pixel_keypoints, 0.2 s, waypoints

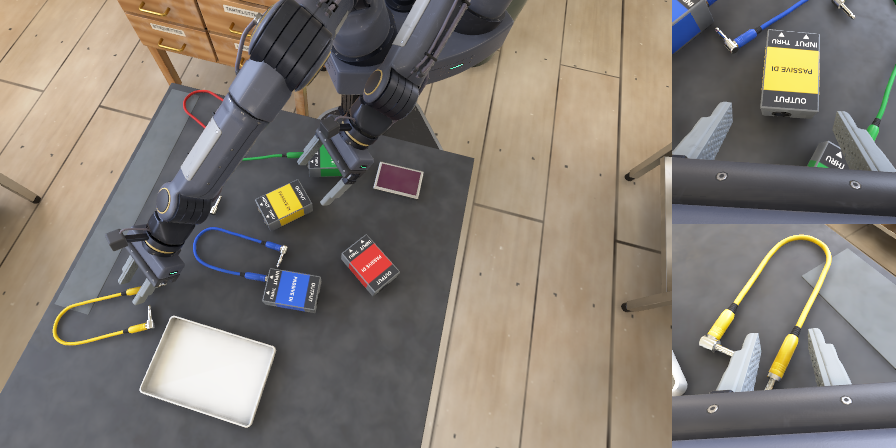R -389 123 741, -59 71 39, -67 -70 26, 42. L -40 -88 761, -58 56 60, -47 -82 31, 90. Camera 766, 1 -35 -93

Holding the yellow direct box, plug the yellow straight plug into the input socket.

R326533512308614511291578511 L515369500
